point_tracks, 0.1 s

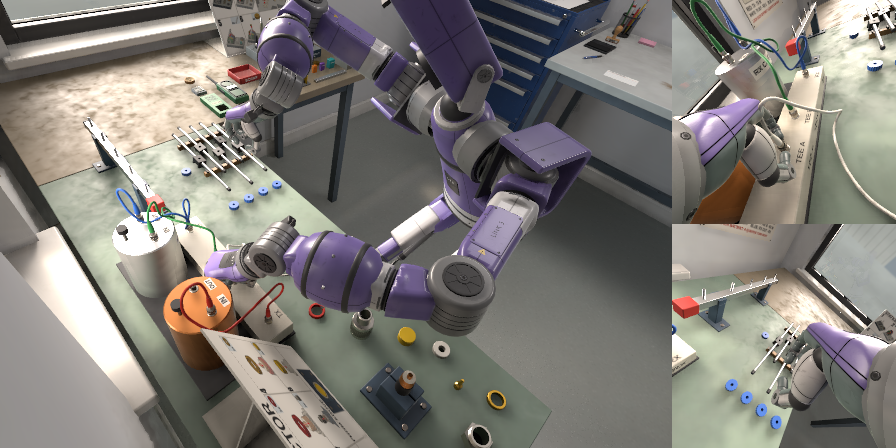R -221 -181 905, -11 68 72, -80 -50 35, 13, tips 17 27 106, 17 67 108, 6 44 74, -10 41 66. L -213 122 792, -8 59 80, 98 21 -5, 10, tips 17 -29 106, 18 -65 108, 6 -43 74, -10 -40 66. Base. Camera 720, 11 -68 -73
0: (238.9, 101.2, 0.818)
1: (247.6, 150.1, 0.900)
2: (237.8, 144.2, 0.911)
3: (0.017, 0.027, 0.106)
4: (0.017, 0.067, 0.108)
5: (0.006, 0.044, 0.074)
6: (-0.010, 0.041, 0.066)
10: (224.1, 251.0, 0.695)
11: (239.9, 282.9, 0.791)
12: (225.9, 279.8, 0.793)
13: (0.017, -0.029, 0.106)
14: (0.018, -0.065, 0.108)
15: (0.006, -0.043, 0.074)
16: (-0.010, -0.040, 0.066)
base: (0.000, 0.000, 0.000)

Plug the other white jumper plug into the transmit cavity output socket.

0: (238.9, 101.3, 0.818)
1: (247.6, 150.1, 0.900)
2: (237.8, 144.2, 0.911)
3: (0.017, 0.028, 0.106)
4: (0.017, 0.066, 0.108)
5: (0.006, 0.043, 0.074)
10: (224.1, 250.6, 0.695)
11: (239.9, 282.6, 0.790)
12: (225.8, 279.5, 0.792)
13: (0.018, -0.029, 0.106)
14: (0.018, -0.066, 0.108)
15: (0.007, -0.043, 0.074)
16: (-0.010, -0.040, 0.065)
